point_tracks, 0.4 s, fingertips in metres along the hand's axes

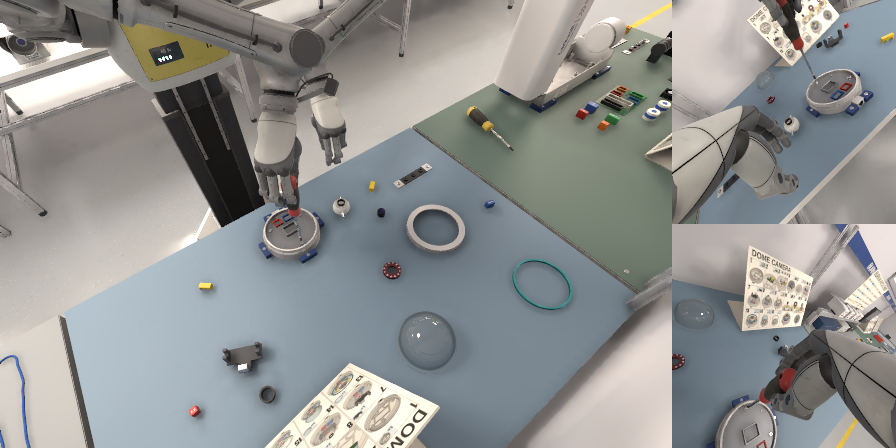R -87 -64 655, 5 60 80, -21 79 -58, 26, tips 15 28 134, 25 69 135, 7 71 135, -11 65 132. L -22 -188 893, 4 59 81, -40 -73 55, 42, tips 14 -22 134, 26 -80 135, 7 -80 135, -11 -44 71. Base. Camera 705, -4 -59 -81
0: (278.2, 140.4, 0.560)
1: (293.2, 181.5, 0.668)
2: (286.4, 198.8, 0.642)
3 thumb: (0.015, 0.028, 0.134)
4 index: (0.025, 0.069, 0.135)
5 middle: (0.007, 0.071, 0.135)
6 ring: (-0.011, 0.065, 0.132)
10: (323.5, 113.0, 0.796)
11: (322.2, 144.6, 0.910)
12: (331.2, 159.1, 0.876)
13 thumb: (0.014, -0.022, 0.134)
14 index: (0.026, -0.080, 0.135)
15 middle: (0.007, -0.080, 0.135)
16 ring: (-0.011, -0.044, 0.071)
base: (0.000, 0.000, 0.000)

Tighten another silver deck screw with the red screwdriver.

0: (276.8, 140.6, 0.559)
1: (284.9, 184.9, 0.663)
2: (294.0, 193.7, 0.648)
3 thumb: (0.010, 0.046, 0.129)
4 index: (0.023, 0.058, 0.133)
5 middle: (0.007, 0.065, 0.133)
10: (323.4, 113.1, 0.795)
11: (322.2, 144.6, 0.910)
12: (331.2, 159.2, 0.875)
14 index: (0.026, -0.079, 0.135)
15 middle: (0.007, -0.079, 0.135)
